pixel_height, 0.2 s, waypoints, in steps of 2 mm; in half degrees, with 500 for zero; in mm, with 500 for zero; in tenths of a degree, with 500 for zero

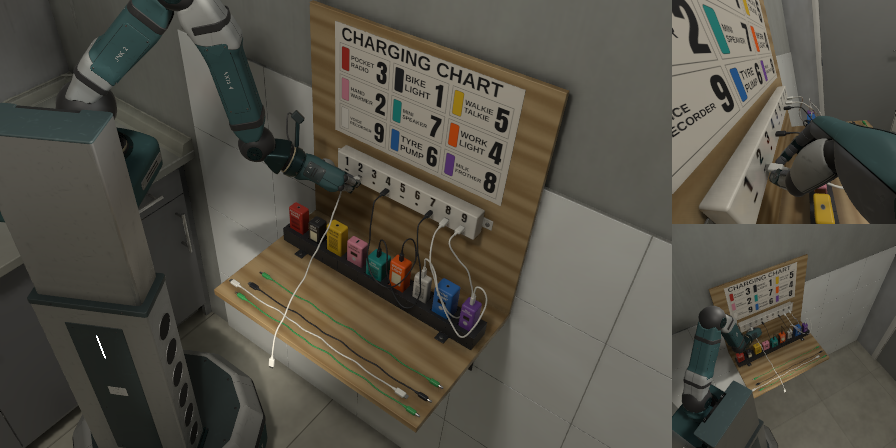R 35 925 1161, 58 61 54, 65 6 -76, 0, tips 14 36 124, 16 57 125, 7 45 63. Base. Camera 1989, 0 67 74, 100 0 0

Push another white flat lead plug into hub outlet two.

R354178533500500500499t505521492i504478491m500500500 B500500500
